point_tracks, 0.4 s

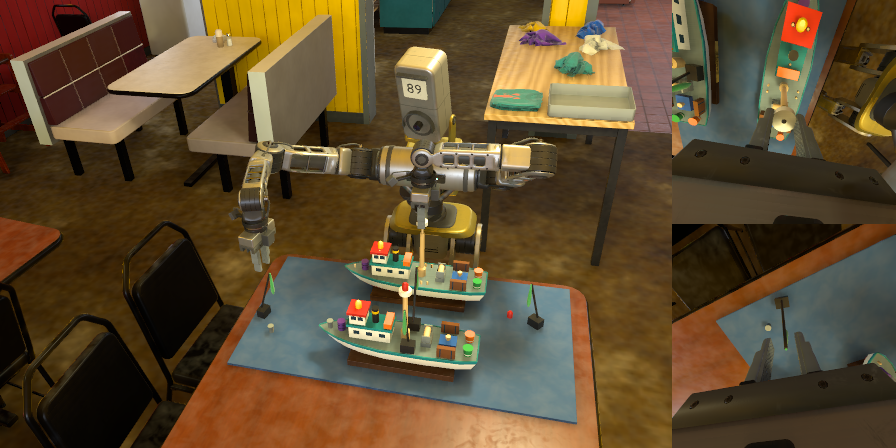R -207 110 1698, 7 84 55, 45 -51 73, 30. L 241 -9 1695, 7 83 55, 27 -54 79, 29. Base. Camera 1212, -6 -84 -55
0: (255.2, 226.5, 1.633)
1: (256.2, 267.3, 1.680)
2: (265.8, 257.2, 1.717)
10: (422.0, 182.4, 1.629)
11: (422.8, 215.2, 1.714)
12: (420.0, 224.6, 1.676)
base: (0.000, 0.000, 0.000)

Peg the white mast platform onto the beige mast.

0: (255.3, 226.5, 1.633)
1: (256.3, 267.3, 1.680)
2: (265.9, 257.2, 1.717)
10: (422.2, 184.9, 1.633)
11: (422.7, 218.4, 1.715)
12: (420.5, 225.9, 1.684)
